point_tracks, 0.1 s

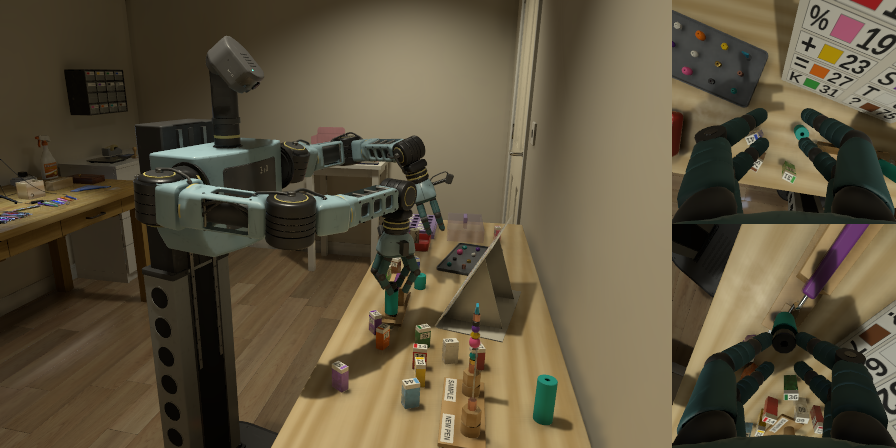R 138 145 1185, 1 96 29, 95 -10 31, 22, tips 19 -19 131, 19 19 132, -19 19 131, -19 -19 131. L 273 4 1398, 35 91 23, -10 29 -95, 34, tips 19 25 131, 19 -25 131, -19 -25 131, -19 25 131. Base. Camera 575, -1 -96 -28
0: (395.1, 236.0, 1.150)
1: (385.6, 285.6, 1.178)
2: (401.6, 283.2, 1.191)
3: (0.019, -0.019, 0.131)
4: (0.019, 0.019, 0.132)
5: (-0.019, 0.019, 0.131)
6: (-0.019, -0.019, 0.131)
10: (419.5, 184.5, 1.370)
11: (433.8, 227.2, 1.373)
12: (432.2, 221.6, 1.424)
13: (0.019, 0.025, 0.131)
14: (0.019, -0.025, 0.131)
15: (-0.019, -0.025, 0.131)
16: (-0.019, 0.025, 0.131)
base: (0.000, 0.000, 0.000)

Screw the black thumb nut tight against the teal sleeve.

0: (394.0, 236.5, 1.149)
1: (387.6, 285.4, 1.181)
2: (397.6, 284.5, 1.186)
3: (0.019, -0.017, 0.130)
4: (0.019, 0.014, 0.130)
5: (-0.019, 0.015, 0.130)
6: (-0.019, -0.015, 0.130)
